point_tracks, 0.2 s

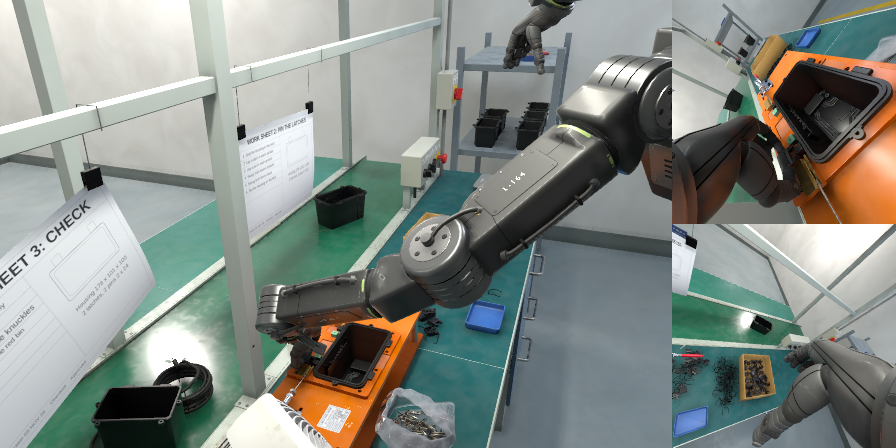R 376 -315 1043, 4 91 41, -35 -37 86, 81, tips 13 -10 103, 18 89 104, 3 90 105, -11 90 102, -24 88 86. L -61 256 983, -14 87 48, -43 38 -82, 10, tips 14 -23 90, 15 -54 92, 5 -38 54, -8 -35 49, -18 -35 44. Camera 1502, -3 -91 -41
0: (529.8, 0.3, 0.993)
1: (540.1, 68.4, 1.000)
2: (506.7, 62.6, 1.086)
3: (0.013, -0.010, 0.103)
4: (0.018, 0.089, 0.104)
5: (0.003, 0.090, 0.105)
6: (-0.011, 0.090, 0.102)
7: (-0.024, 0.088, 0.086)
10: (309.9, 308.7, 0.926)
11: (298.9, 363.6, 0.971)
12: (306.6, 354.0, 0.996)
13: (0.014, -0.023, 0.090)
14: (0.015, -0.054, 0.092)
15: (0.005, -0.038, 0.054)
16: (-0.008, -0.035, 0.049)
17: (-0.018, -0.035, 0.044)

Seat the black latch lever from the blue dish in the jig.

0: (529.8, 0.2, 0.993)
1: (540.0, 68.4, 0.999)
2: (506.6, 62.6, 1.085)
10: (311.7, 308.5, 0.925)
11: (301.9, 361.8, 0.974)
12: (306.9, 355.5, 0.991)
13: (0.014, -0.025, 0.089)
14: (0.016, -0.048, 0.089)
16: (-0.008, -0.034, 0.049)
